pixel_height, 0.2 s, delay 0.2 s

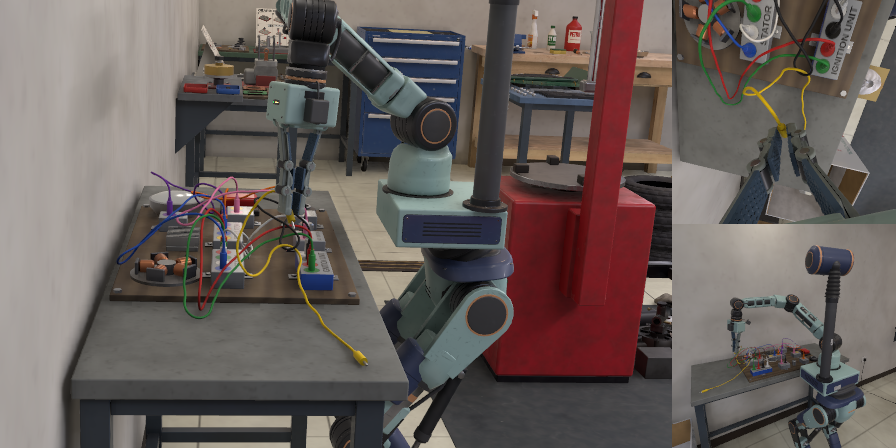R -50 363 1506, -7 99 -9, 83 10 54, 11. Base. Camera 548, 1 25 97, 100 -5 0

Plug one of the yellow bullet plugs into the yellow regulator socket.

R266186184527493518489 B500500500
